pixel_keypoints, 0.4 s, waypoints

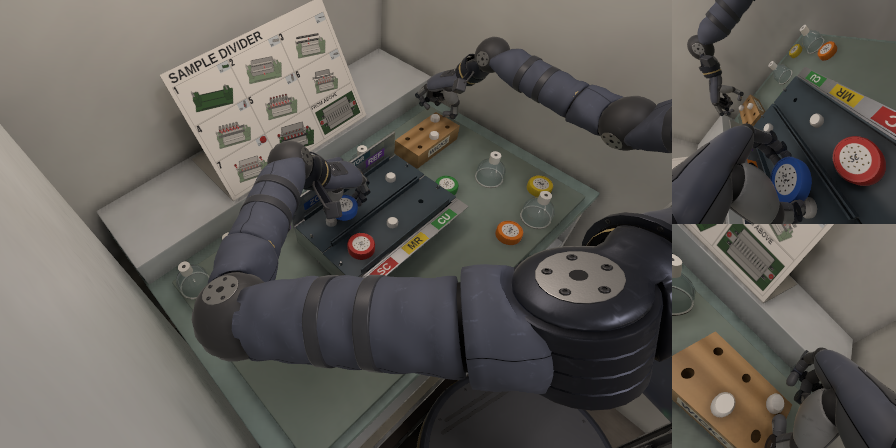R 259 -286 1149, 6 60 79, -78 -47 42, 23, tips 17 20 106, 17 73 107, 7 43 74, -10 40 66, -21 39 59. L 18 -39 914, -1 50 86, -83 47 -29, 49, tips 16 -13 124, 24 -77 125, 7 -78 125, -10 -43 56, -22 -42 51. Base. Camera 836, -6 -60 -80

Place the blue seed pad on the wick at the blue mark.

R604274500607340499590329502t500500500i500500500m500501499r500500500l500500500 L494430511483489513504472507t501487498i500506499m500506499r500501500l501500500 B500500500
